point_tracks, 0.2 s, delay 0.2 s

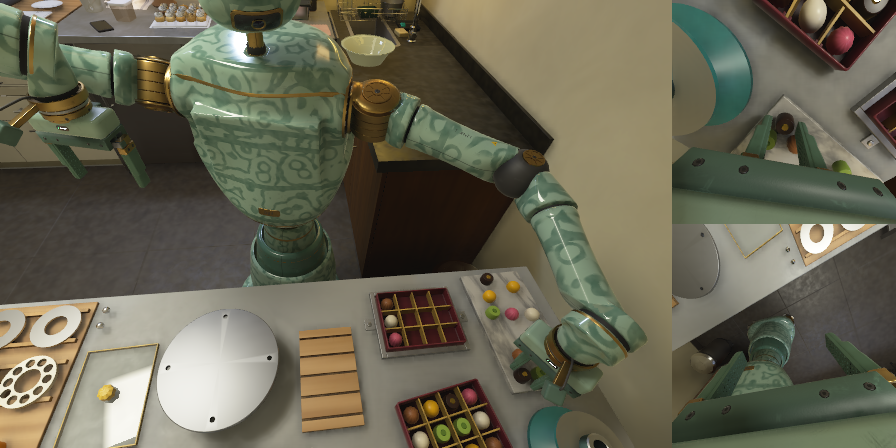R -397 -87 552, -4 66 75, -99 -14 7, 110. L 365 286 599, -4 65 76, -59 -63 51, 33. Base. Camera 659, 4 -66 -75
0: (67.9, 110.2, 0.461)
1: (144.0, 178.4, 0.547)
2: (74.8, 168.9, 0.556)
10: (563.3, 351.0, 0.509)
11: (513.8, 360.9, 0.613)
12: (538.9, 385.1, 0.586)
base: (0.000, 0.000, 0.000)

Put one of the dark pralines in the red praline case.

0: (67.9, 110.2, 0.461)
1: (143.9, 178.3, 0.547)
2: (74.8, 168.8, 0.557)
10: (563.4, 350.1, 0.509)
11: (515.3, 361.5, 0.612)
12: (537.5, 382.9, 0.588)
